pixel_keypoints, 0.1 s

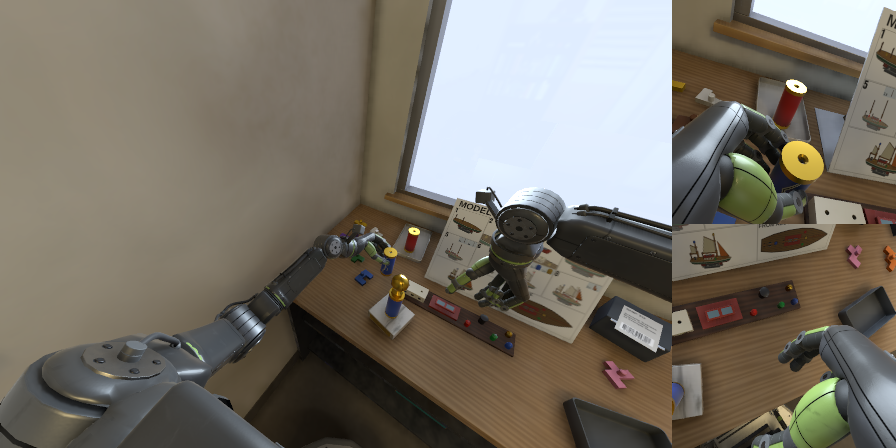R 279 148 479, -46 69 56, 89 34 32, 75, tips 15 2 124, 24 92 126, 6 92 125, -10 40 66, -21 40 60. L 167 105 742, 79 58 20, -27 62 -74, 33, tips 15 -22 124, 21 -71 126, 4 -70 125, -12 -64 121, -28 -66 109. Base. Head 27 39. Camera 679, 0 -77 -64

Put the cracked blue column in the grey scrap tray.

R681552499613593497646611502t500499500i500500500m500500500r500500500l500500500 L523497456551537464552525451t502480494i500513497m500505499r500500500l500500500 E499500
